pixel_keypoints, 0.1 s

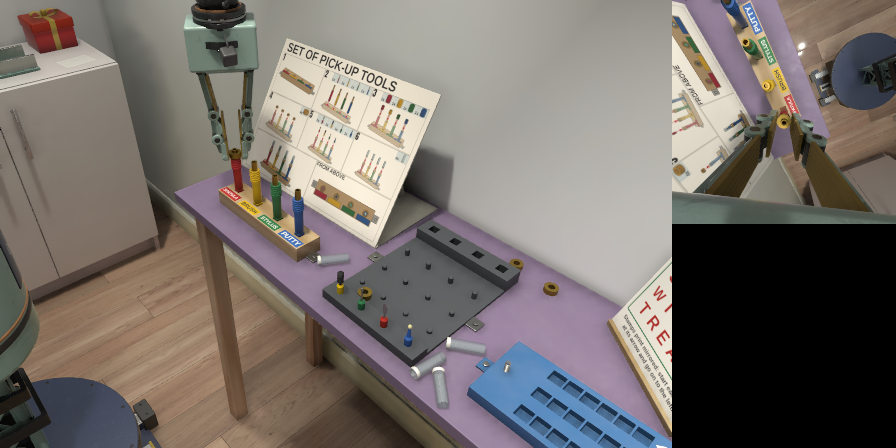R -199 -153 1057, -1 80 59, -99 9 -14, 23. Camera 637, 1 -80 -59

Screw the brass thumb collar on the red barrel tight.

R391295500403383496393381504
